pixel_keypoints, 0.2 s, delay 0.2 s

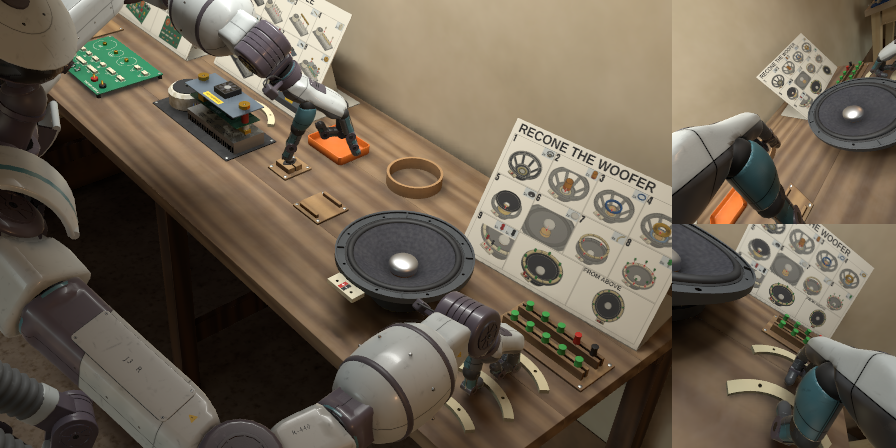R 271 281 1578, -4 80 60, 79 -35 51, 15, tips 24 33 133, 26 83 135, 9 54 93. L -27 -149 1793, -3 80 61, -98 9 -16, 84, tips 21 14 152, 22 -127 154, 8 -55 93. Base. Camera 1172, 3 -80 -60

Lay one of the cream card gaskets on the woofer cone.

R660664502642743501657728503t500500500i500500500m500500500 L487312500462392500510387500t500500501i500498500m500500500 B500500500
